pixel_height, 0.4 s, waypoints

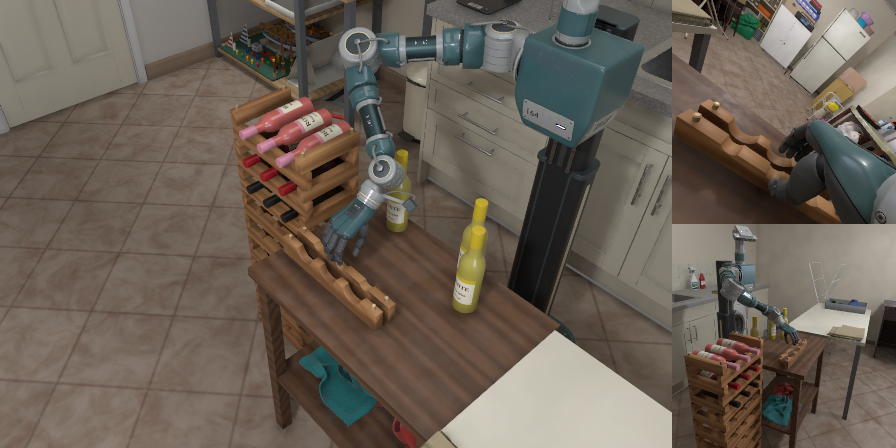R 17 1056 1062, -13 99 -10, -75 -16 -64, 40, tips 15 19 125, 21 74 125, 4 74 126, -12 75 122, -28 77 109. Base. Camera 1146, -1 67 74, 100 1 0

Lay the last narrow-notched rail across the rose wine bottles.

R346257083499500500501t500500500i500500500m500500500r500500500l500501500 B500500500
